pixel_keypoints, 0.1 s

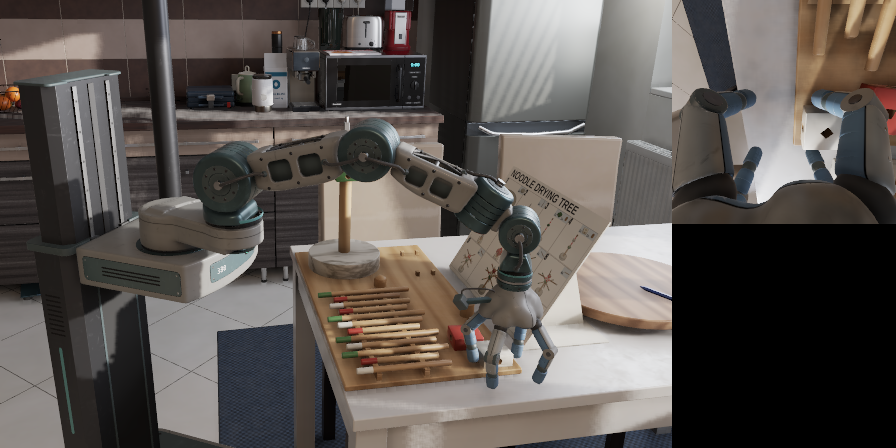R 309 256 1232, -1 94 33, 55 -27 79, 102, tips 0 -61 157, 60 0 157, 0 60 158, -60 0 158. Base. Camera 1439, 1 -94 -34

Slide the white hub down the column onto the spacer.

R673619500656728503677687497t500500500i489500500m500489500r498500500 B500500500
